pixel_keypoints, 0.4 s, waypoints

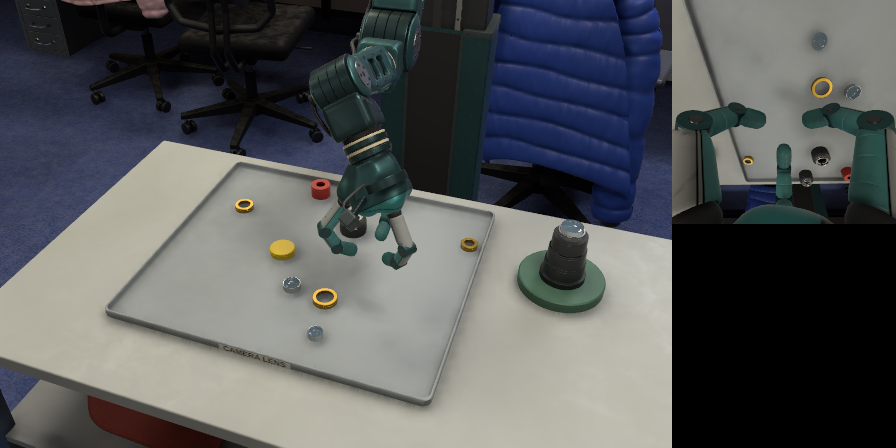R 53 40 1024, 2 80 60, -61 -47 64, 45, tips 0 -31 136, 27 16 136, -27 15 137. Base. Camera 755, -1 -80 -60

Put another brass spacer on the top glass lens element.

R486484548499598546478565543t500500501i499500501m500500500 B500500500
